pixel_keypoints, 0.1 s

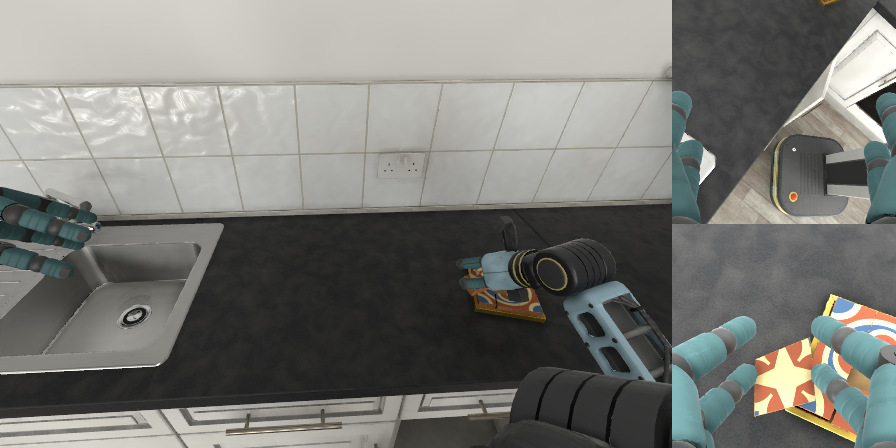R 286 97 620, -14 17 97, 98 -11 16, 34, tips 19 -25 131, 19 25 131, -19 27 131, -19 -27 131. L -299 16 342, 72 35 60, 59 14 -80, 112, tips 19 66 131, 19 -66 131, -19 -66 131, -19 66 131. Base. Camera 520, 0 -82 -58

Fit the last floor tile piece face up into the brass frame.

R686560514640563521663563506i500500500m500486497r500514496 L107455500231538500243507500 B500500500
